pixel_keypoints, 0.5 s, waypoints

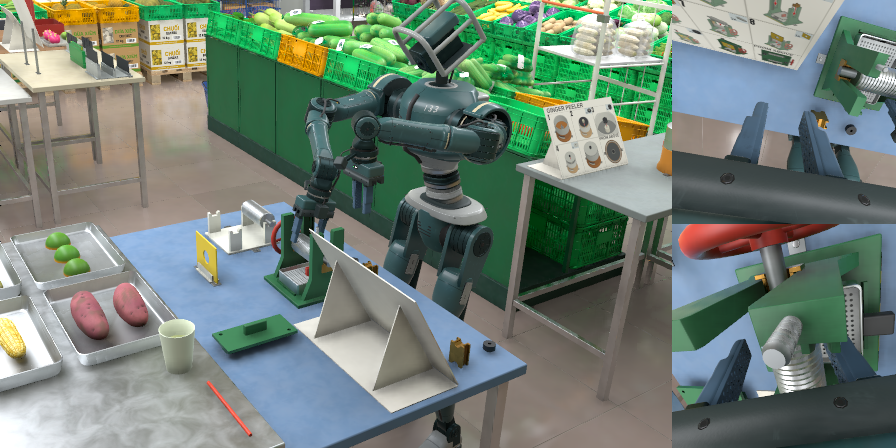R -85 41 2093, -27 92 28, 80 5 60, 68. L 65 -45 1856, -3 92 40, -55 -34 76, 31. Base. Camera 1861, 3 -92 -40

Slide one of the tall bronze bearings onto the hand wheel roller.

R481400477457459477483463477 L527404500519467500531477500 B500500500
